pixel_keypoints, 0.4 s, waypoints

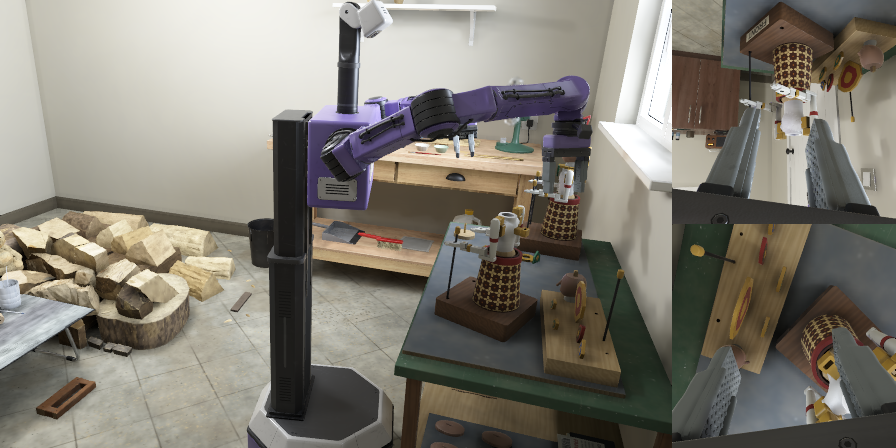R 537 -86 1266, 1 98 18, -98 5 -20, 70. L 427 -237 1779, -3 86 -51, 98 -7 -17, 36. Base. Camera 750, 3 -94 -34

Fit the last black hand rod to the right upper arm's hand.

R764425480776494495762508460 L624351500635391500618393500 B500500500
